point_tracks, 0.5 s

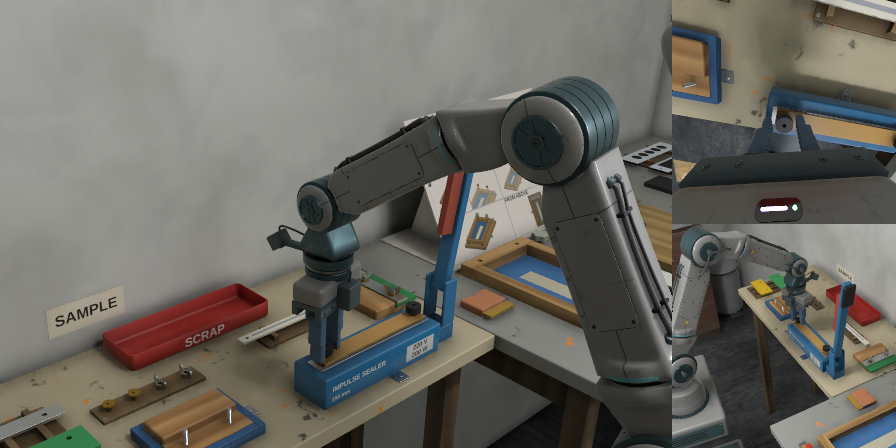R -15 175 1213, -3 91 40, 50 -33 80, 33. Camera 727, 3 -92 -40
0: (326.9, 270.6, 1.165)
1: (314.8, 353.8, 1.192)
2: (333.8, 337.1, 1.235)

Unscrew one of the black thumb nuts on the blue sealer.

0: (327.3, 271.0, 1.164)
1: (324.7, 349.5, 1.203)
2: (324.6, 342.0, 1.222)
